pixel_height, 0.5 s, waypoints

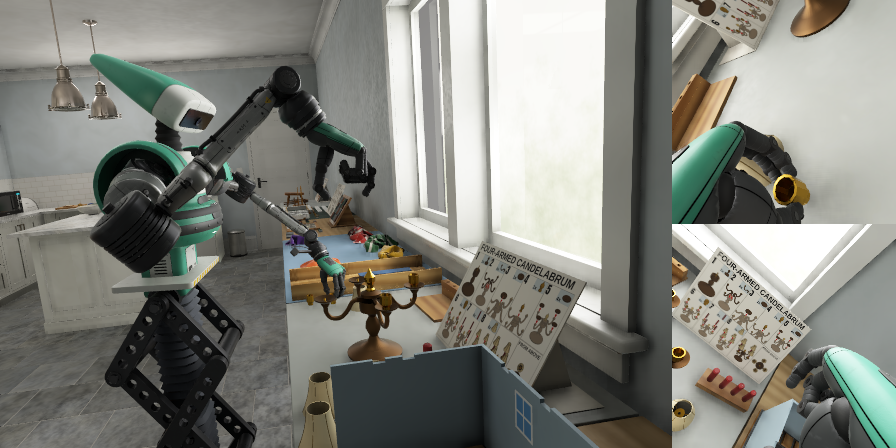R 13 75 799, -1 100 0, 98 1 21, 40, tips 15 9 117, 15 85 118, 6 43 74, -10 40 66, -22 39 59. L -51 492 1487, 0 100 0, -73 0 68, 22, tips 15 -27 124, 23 -64 125, 6 -64 125, -9 -41 58, -21 -40 52. Base. Camera 538, -1 16 99, 100 8 0

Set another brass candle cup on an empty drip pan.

R345194463500500500501t500500500i500499500m500501500r500500500l500500500 L334282102499504500485t501487497i499507499m500505498r499497498l500499499 B500500500
